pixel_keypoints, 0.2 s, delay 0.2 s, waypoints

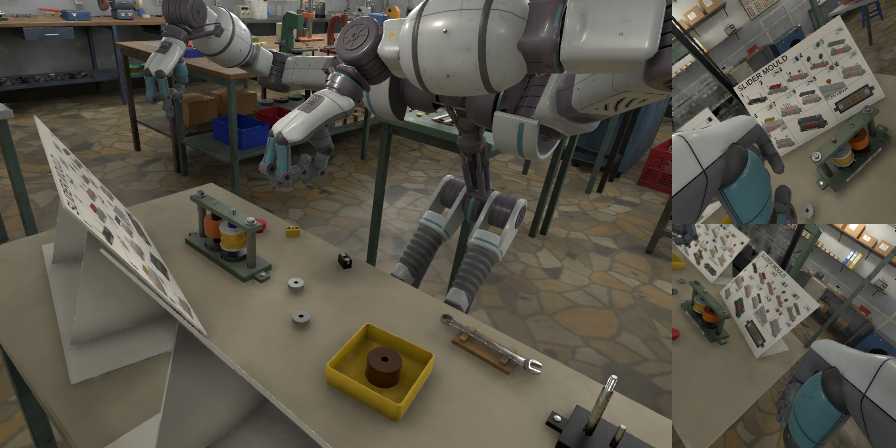R -416 -285 1144, -6 88 47, -37 41 -83, 0, tips 32 57 101, 25 64 155, 8 54 94. L -67 -67 800, -6 88 46, 79 -24 56, 8, tips 24 -38 133, 26 -79 136, 8 -54 93. Base. Camera 514, 7 -88 -47

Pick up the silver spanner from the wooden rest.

R329254500337328500331330500t497498498i500498499m500500499 L463341500468439502453445498t500500499i500500499m500500499 B489508500
